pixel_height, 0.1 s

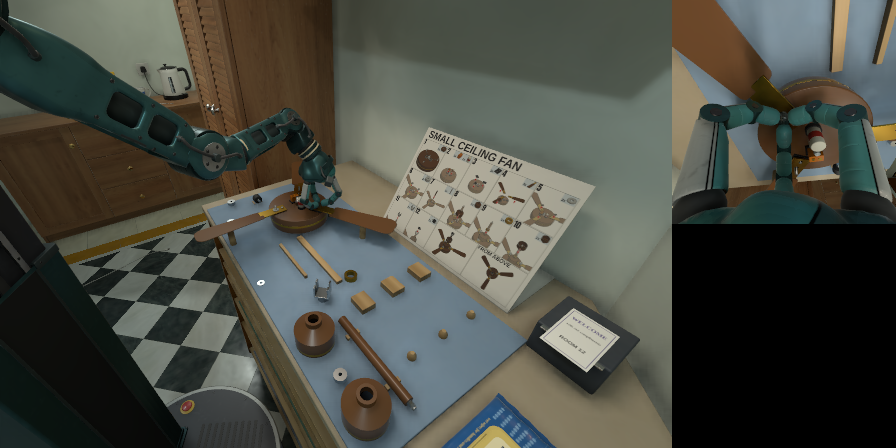R -61 487 778, 0 100 0, -99 0 13, 12, tips 0 -14 137, 12 7 136, -12 7 136. Base. Camera 566, -1 58 81, 100 2 0

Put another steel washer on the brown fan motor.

R318205077500500500488t500501499i496498497m503498498
